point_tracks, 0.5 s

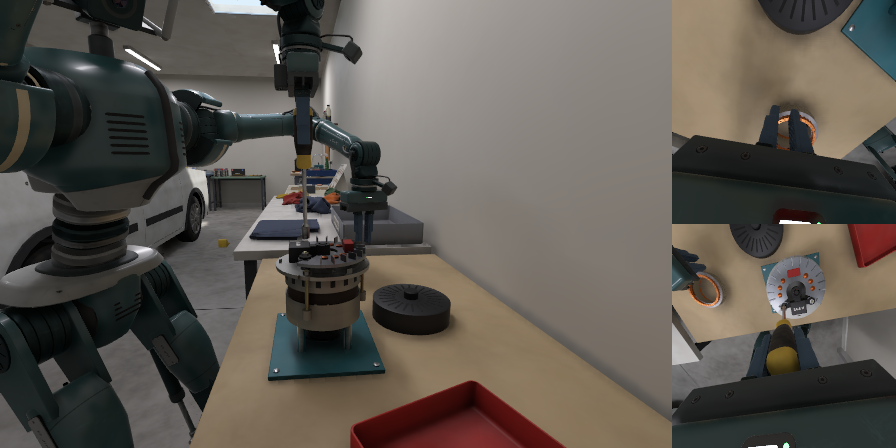R -56 -148 565, 0 98 21, 13 21 -97, 29. L 69 36 835, 0 98 20, -90 8 -42, 15. Base. Camera 327, 0 -98 -19
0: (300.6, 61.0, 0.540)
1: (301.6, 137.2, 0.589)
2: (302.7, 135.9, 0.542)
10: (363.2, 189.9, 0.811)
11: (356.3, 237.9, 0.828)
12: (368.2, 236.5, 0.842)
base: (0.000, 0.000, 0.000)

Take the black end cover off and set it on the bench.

0: (300.0, 61.2, 0.540)
1: (307.1, 136.8, 0.571)
2: (296.7, 136.6, 0.560)
10: (363.2, 190.0, 0.811)
11: (356.4, 238.0, 0.828)
12: (368.3, 236.6, 0.842)
